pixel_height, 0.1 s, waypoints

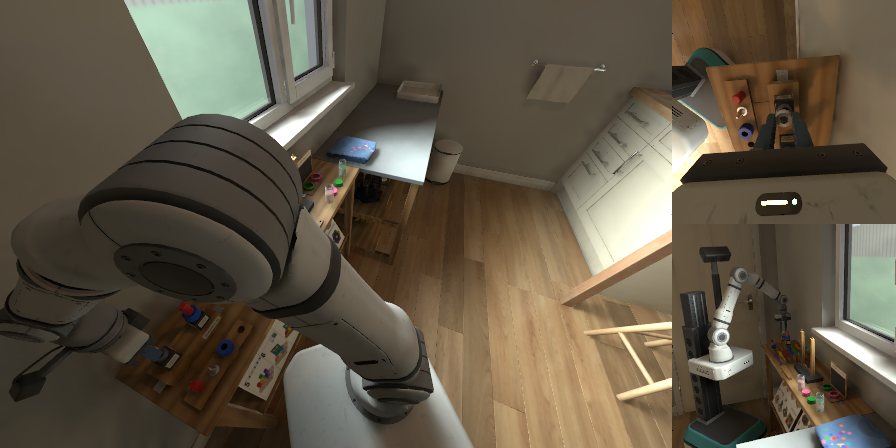R -391 525 124, -1 100 0, -93 0 36, 23. Base. Camera 643, 0 73 68, 100 0 0

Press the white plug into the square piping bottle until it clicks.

R151350110501501500478 B500500500
